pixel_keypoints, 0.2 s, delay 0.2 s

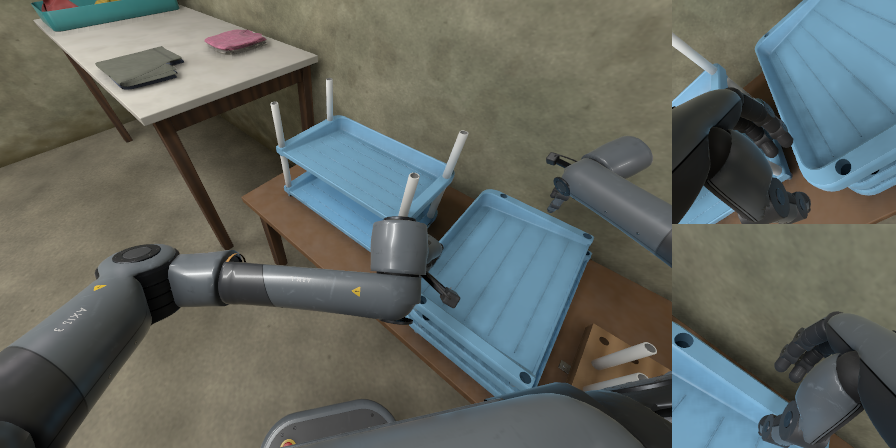R 582 -61 707, -1 65 76, 67 -56 49, 45, tips 16 16 123, 26 78 124, 6 78 125, -13 41 66. L 163 103 551, -1 64 76, -66 57 -49, 47, tips 17 -15 123, 26 -78 124, 6 -79 124, -15 -78 121. Base. Head -10 50. Camera 1226, 0 -64 -77

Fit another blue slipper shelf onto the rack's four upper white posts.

R729404570697466562704447563t500500500i500500500r500500499 L604546552577609543595575544t500500500i500500500m500499500r500499500 B500500500
